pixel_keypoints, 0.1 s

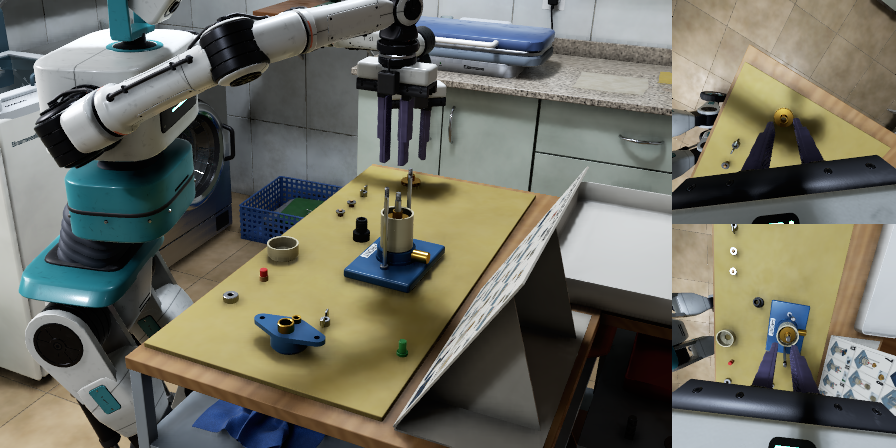R 102 -119 1407, 0 91 42, 89 19 -41, 23. L 176 -160 1842, -1 91 42, 98 -8 19, 35. Base. Camera 713, 1 -91 -42

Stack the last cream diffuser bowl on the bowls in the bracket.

R537292503513387506557396499 L577320500 B500500500
